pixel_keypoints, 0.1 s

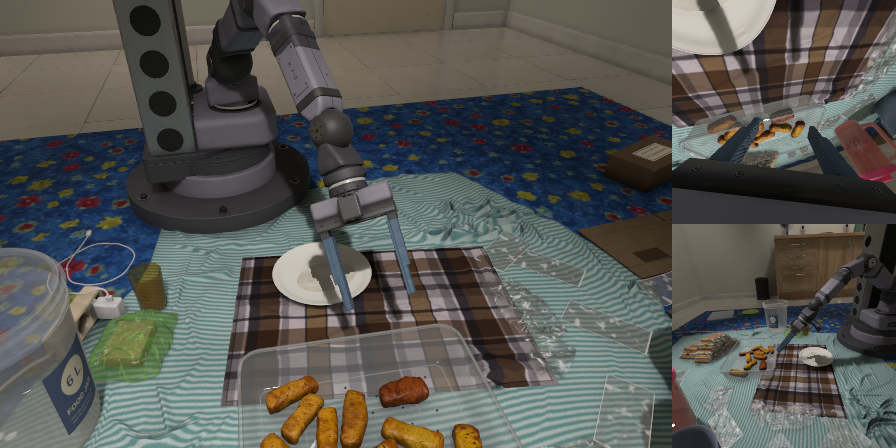R 67 111 740, 28 96 -9, 94 -29 -19, 90. Camera 623, 0 -83 -55

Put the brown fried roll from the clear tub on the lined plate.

R532523473518649455587622478
